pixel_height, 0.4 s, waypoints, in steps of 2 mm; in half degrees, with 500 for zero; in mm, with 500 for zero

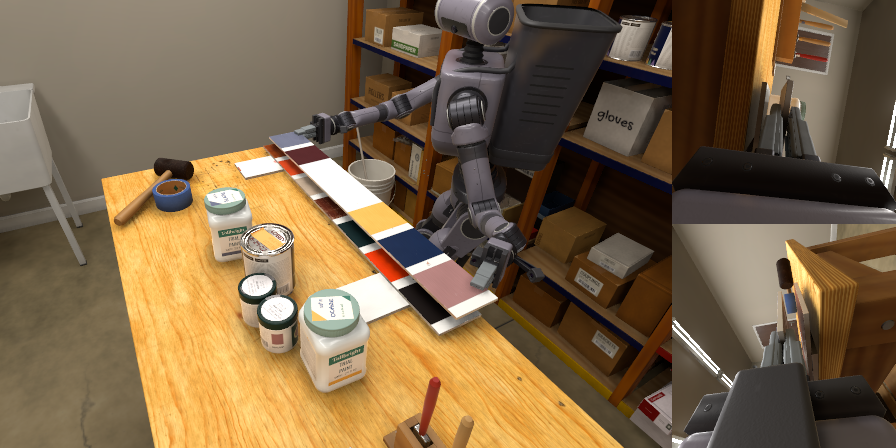R -116 595 1384, -79 0 -62, 0 100 0, 7. L 301 595 634, -58 0 -81, -1 -100 1, 11. Camera 1588, 1 57 82, 100 -2 0

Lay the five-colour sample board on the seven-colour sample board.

R299137490498501500494 L475290490500501500490
